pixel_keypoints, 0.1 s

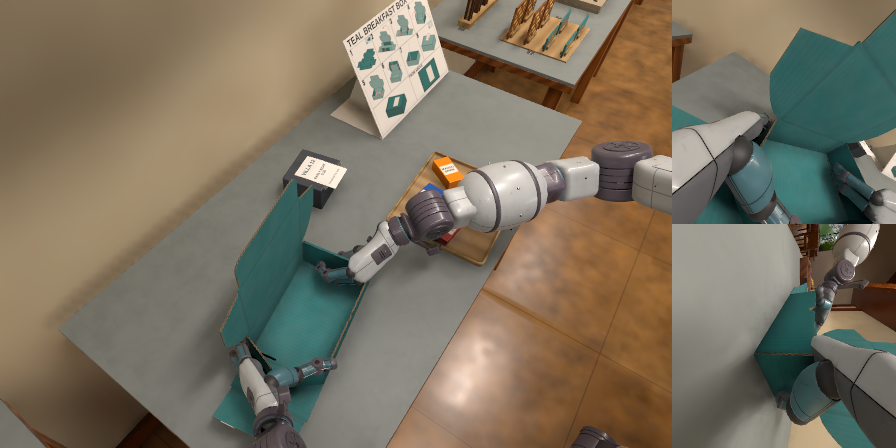R -9 90 1083, -72 6 70, -48 67 -56, 4, tips 24 53 149, 30 76 154, 6 79 156. L -90 244 938, 47 -35 81, 88 16 -45, 119, tips 23 39 136, 31 -152 137, 7 -154 138. Base. Camera 942, 1 -62 -79

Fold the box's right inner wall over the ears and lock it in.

R535566519496555511492564515t502519491i499482493m500488494 L419737509485699508428666507t482489504i500501500m499504501
